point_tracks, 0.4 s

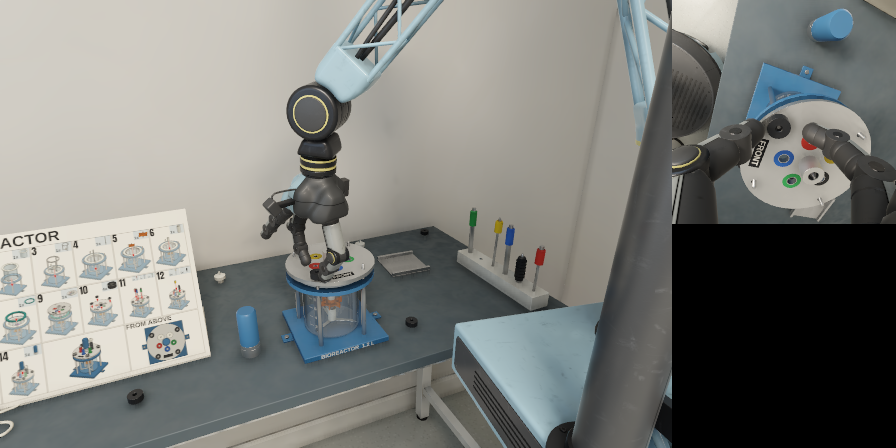R -38 70 751, -5 88 47, -62 -39 68, 37, tips 0 -32 176, 30 124 157, 0 29 178, -30 125 157. Base. Camera 535, -4 -93 -37
0: (316.0, 201.9, 0.695)
1: (323.6, 268.7, 0.732)
2: (305.2, 254.4, 0.771)
3: (0.000, -0.032, 0.176)
4: (0.030, 0.124, 0.157)
5: (0.000, 0.029, 0.178)
6: (-0.030, 0.125, 0.157)
base: (0.000, 0.000, 0.000)

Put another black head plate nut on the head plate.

0: (283.4, 198.2, 0.675)
1: (294.4, 266.8, 0.712)
2: (272.7, 254.7, 0.744)
3: (0.000, -0.031, 0.175)
6: (-0.030, 0.124, 0.157)
